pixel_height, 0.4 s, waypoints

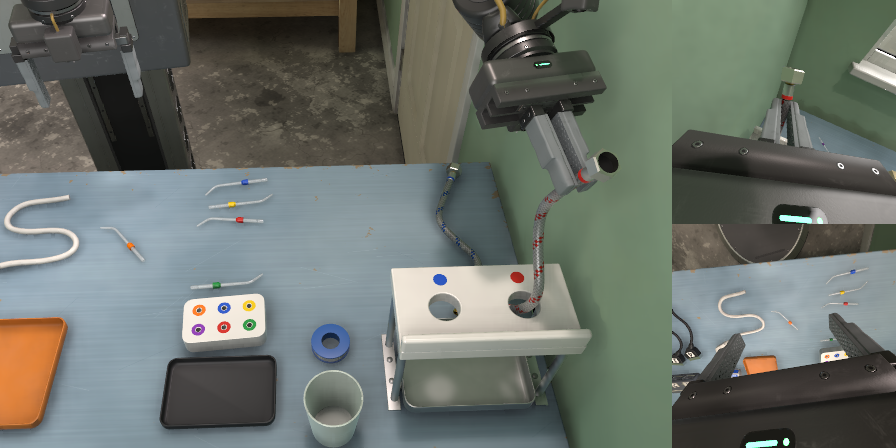R -326 512 646, 0 100 0, 98 0 18, 110. L 215 394 376, 24 30 -92, -96 -7 -27, 9. Camera 741, 0 77 63, 100 0 0

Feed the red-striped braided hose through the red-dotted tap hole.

R089090229 L552201306500500500491
